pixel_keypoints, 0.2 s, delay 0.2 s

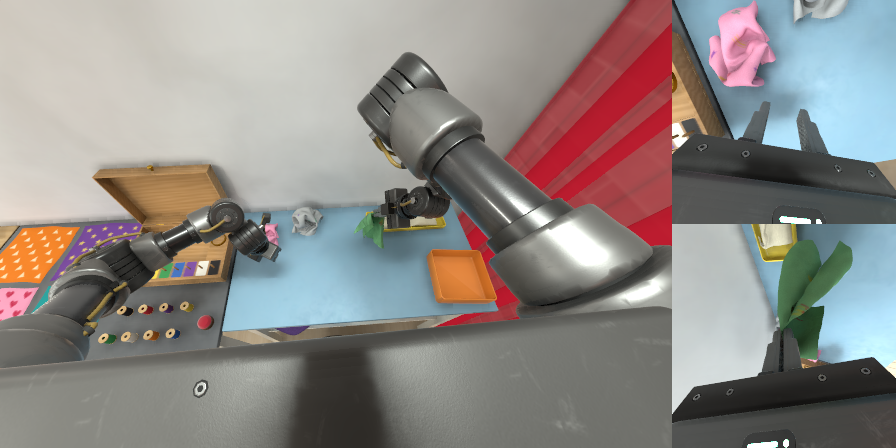R 137 -36 729, -41 8 91, 7 100 -5, 2. L -233 100 781, -2 31 95, 90 42 -12, 39. Base. Head -5 57. Camera 840, 0 -54 -84

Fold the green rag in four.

R565474500540475500541489500 L422530500 B500500500 E501500
